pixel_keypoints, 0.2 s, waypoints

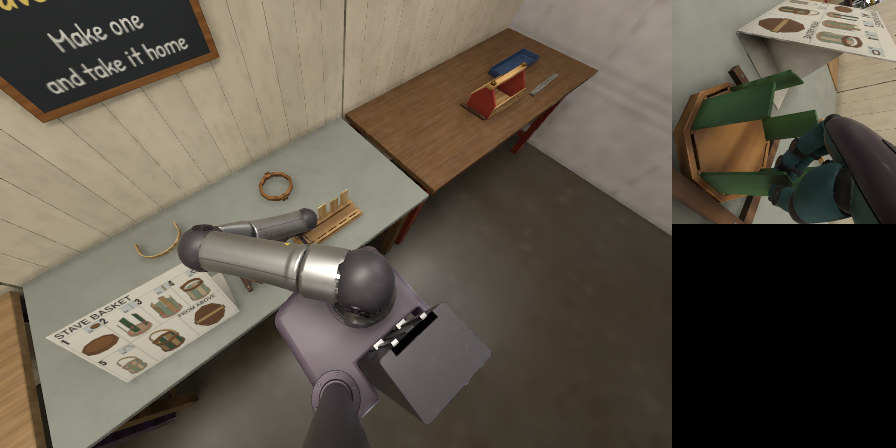R -250 76 995, -33 9 94, -80 50 -33, 0, tips 15 40 125, 21 55 125, 6 55 126, -10 40 66, -22 39 59. Base. Camera 1032, 0 -47 -88

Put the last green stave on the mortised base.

R439528507437527505435529508t499507498i500496499m500497499r500500500l501500501 B500500500
